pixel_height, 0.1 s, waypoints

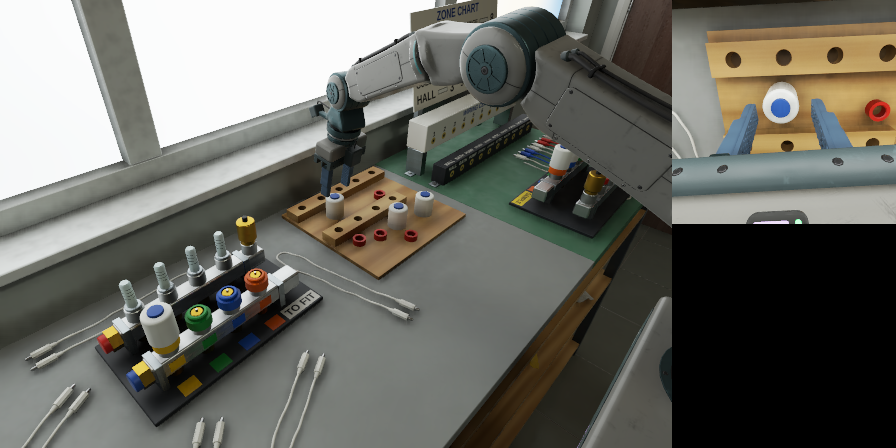R -2 485 833, -12 99 10, 68 0 73, 54. Base. Camera 571, 0 58 82, 100 0 0

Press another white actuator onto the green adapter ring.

R335184086500501500500 B500500500
